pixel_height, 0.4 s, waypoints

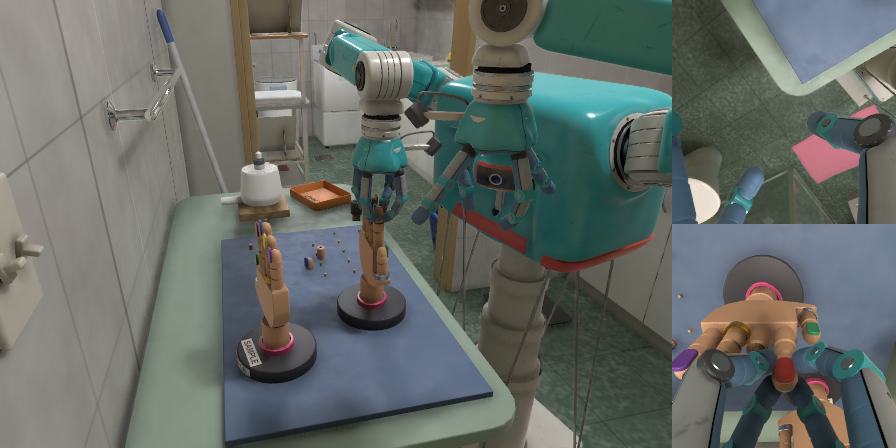R 61 304 717, -3 100 0, -55 -2 -83, 13, tips 0 -16 123, 16 0 123, 0 10 122, -10 0 122. L 172 217 514, 1 100 0, -43 0 90, 47, tips 0 30 123, 95 0 110, 0 -30 123, -95 0 110. Base. Camera 526, -1 41 91, 100 1 0

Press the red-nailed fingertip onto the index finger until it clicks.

R376211223500500500522t500489500i511500500m500516500r484500500 L487209309500500500501t500500500i502500498m500500500r499500499 B500500500
